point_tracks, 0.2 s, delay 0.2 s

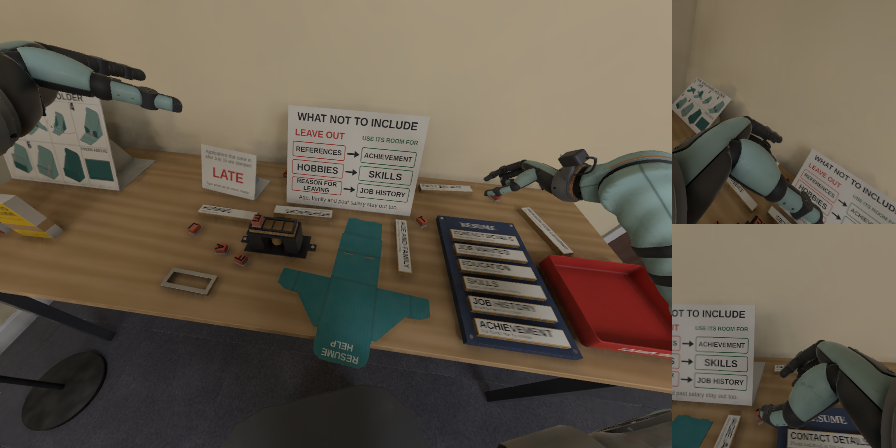R 338 -86 494, -67 25 70, 40 -68 62, 27, tips 13 12 104, 13 66 106, 5 37 62. L -190 -139 230, 63 -25 73, 71 56 -42, 60, tips 13 11 103, 13 -88 104, 5 -36 62. Base. Camera 1343, 3 -66 -75
0: (564.9, 159.3, 0.409)
1: (489.4, 189.9, 0.479)
2: (488.8, 177.8, 0.508)
3: (0.013, 0.012, 0.104)
4: (0.013, 0.066, 0.106)
5: (0.005, 0.037, 0.062)
10: (-86.6, 50.6, 0.142)
11: (164.4, 99.7, 0.213)
12: (135.5, 75.3, 0.247)
13: (0.013, 0.011, 0.103)
14: (0.013, -0.088, 0.104)
15: (0.005, -0.036, 0.062)
base: (0.000, 0.000, 0.000)

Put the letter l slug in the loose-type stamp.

0: (564.8, 159.4, 0.409)
1: (489.3, 190.0, 0.479)
2: (488.8, 177.7, 0.508)
4: (0.013, 0.067, 0.105)
10: (-85.7, 59.5, 0.146)
11: (158.8, 95.5, 0.211)
12: (133.7, 78.8, 0.249)
13: (0.013, 0.010, 0.103)
14: (0.013, -0.089, 0.104)
